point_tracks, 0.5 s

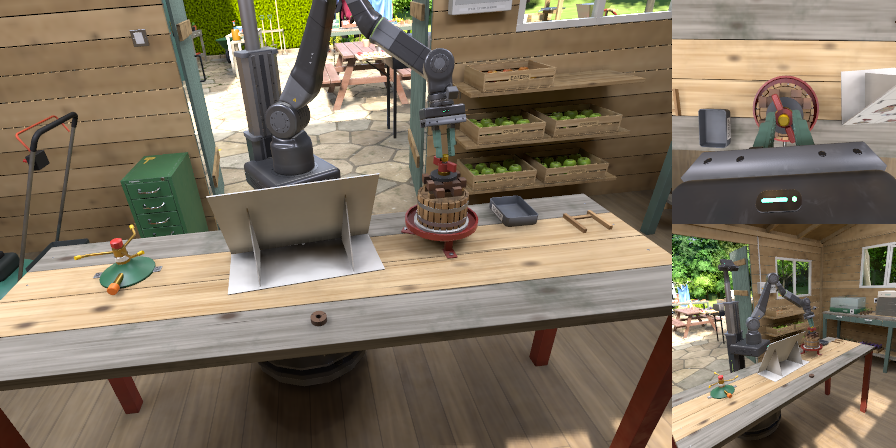R 294 -192 1091, 13 98 18, -98 15 -13, 24. Base. Camera 663, -7 -87 -50
0: (440.6, 105.8, 1.070)
1: (452.0, 150.6, 1.094)
2: (436.5, 152.7, 1.088)
base: (0.000, 0.000, 0.000)

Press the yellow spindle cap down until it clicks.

0: (447.0, 104.8, 1.031)
1: (452.1, 149.0, 1.092)
2: (436.6, 151.2, 1.086)
